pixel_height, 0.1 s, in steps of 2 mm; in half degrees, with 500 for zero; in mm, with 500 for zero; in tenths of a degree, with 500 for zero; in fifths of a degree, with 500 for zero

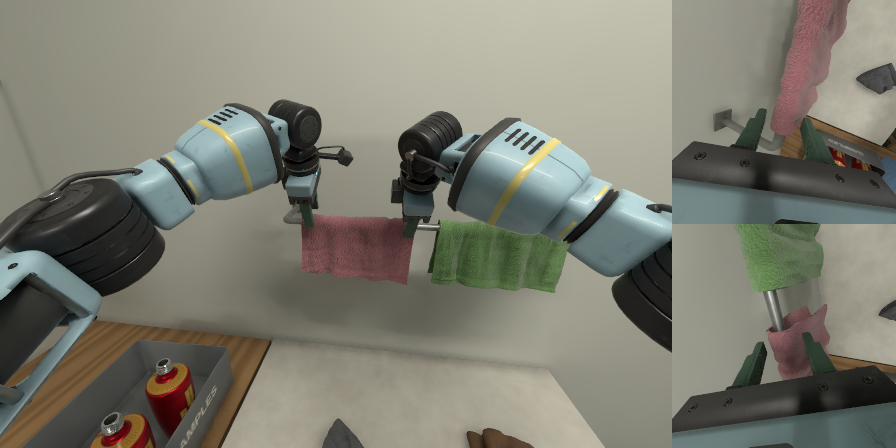R 158 184 524, 8 81 58, -11 58 -81, 51. L -56 174 557, 7 90 43, -11 44 -89, 48. Base. Head 8 20. Camera 1480, 0 34 94, 100 0 0

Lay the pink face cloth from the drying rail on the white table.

R406224643501500500500 L311216647 B500500500
